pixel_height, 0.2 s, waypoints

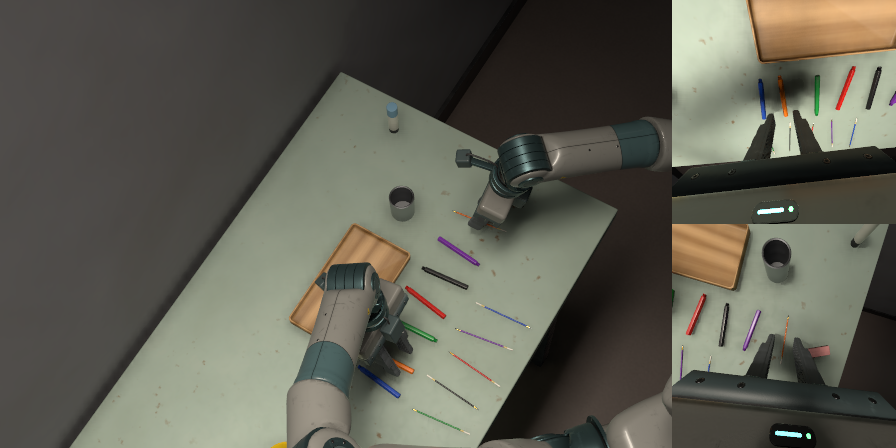R 86 1826 856, -23 97 11, 43 0 90, 34. L -67 1819 588, 22 97 -13, 50 0 87, 34. Camera 1871, -9 90 42, 100 9 0

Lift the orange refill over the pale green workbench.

R481212046 L398357054
